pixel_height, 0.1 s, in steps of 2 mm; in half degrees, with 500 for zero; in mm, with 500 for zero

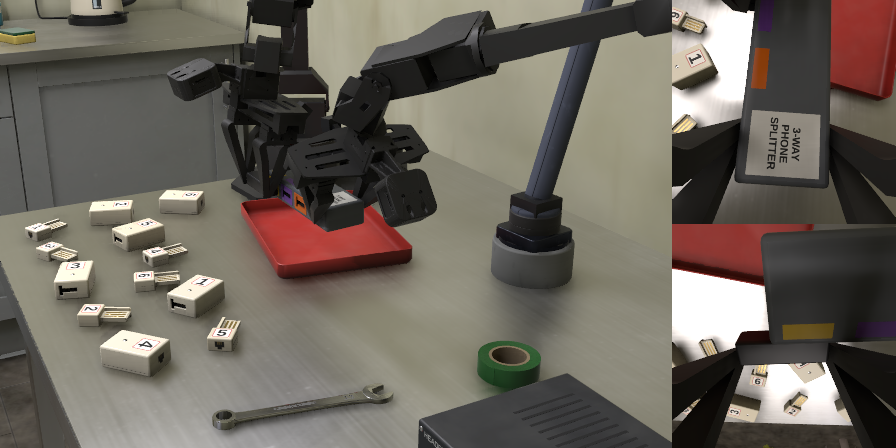R -99 331 1016, -14 99 -4, 51 4 -86, 53. L -4 341 932, -24 85 46, 86 -2 50, 47. Camera 1312, 0 36 93, 100 1 0

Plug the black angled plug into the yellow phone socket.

R255180490500500500513 L335211486500500500495
